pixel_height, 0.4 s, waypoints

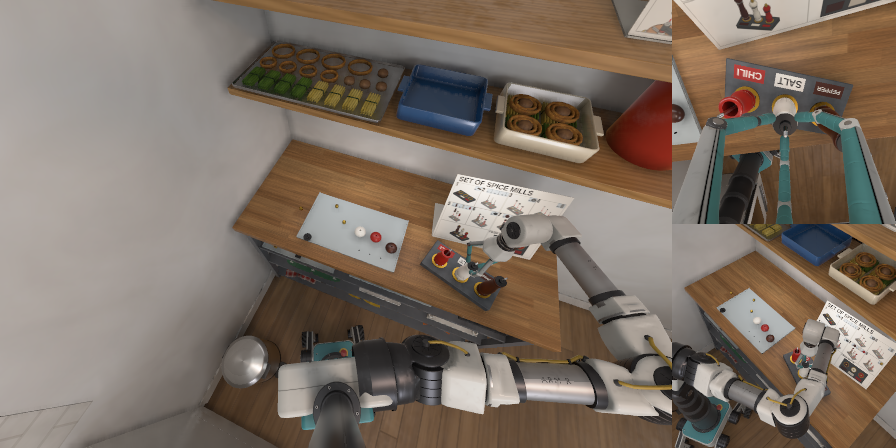R 503 866 303, 0 100 1, 51 0 -86, 34, tips 0 -21 199, 21 13 200, -21 13 200. Base. Camera 1011, -1 87 49, 100 1 0

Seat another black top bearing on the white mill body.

R476261179500499500508t500493500i504502500m496502500
